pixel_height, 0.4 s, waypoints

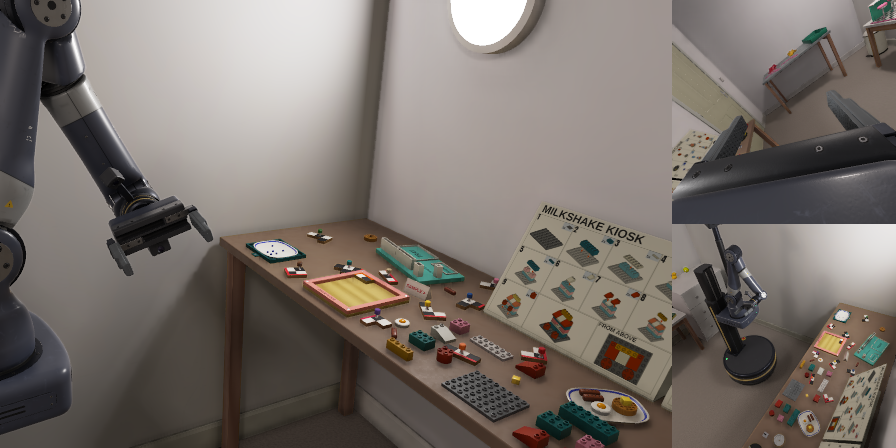R -218 316 828, 50 7 -86, -83 33 -46, 110. Base. Camera 609, 2 30 95, 100 -8 0

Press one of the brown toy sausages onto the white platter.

R168248293 B621534498
